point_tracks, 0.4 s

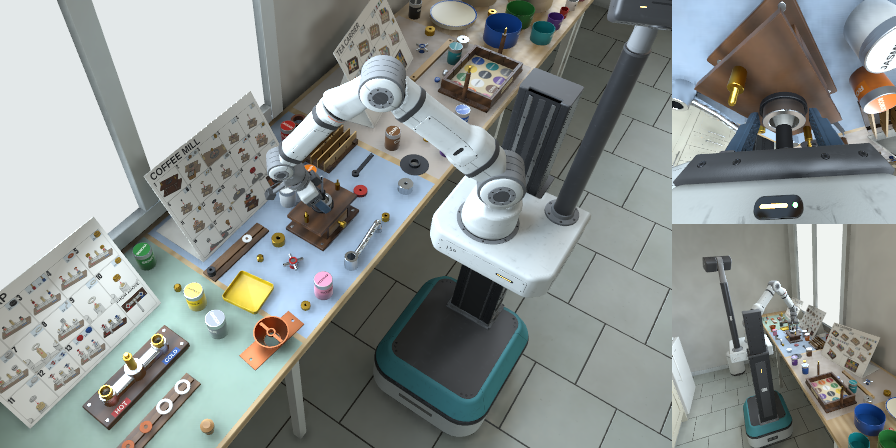R -43 -69 1728, 44 39 81, -41 -71 57, 66. Base. Camera 1410, 0 -62 -78
0: (299.2, 180.4, 1.631)
1: (325.9, 209.5, 1.704)
2: (314.0, 188.7, 1.753)
base: (0.000, 0.000, 0.000)

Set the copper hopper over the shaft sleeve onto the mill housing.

0: (298.6, 171.1, 1.603)
1: (325.6, 201.1, 1.675)
2: (313.6, 180.3, 1.724)
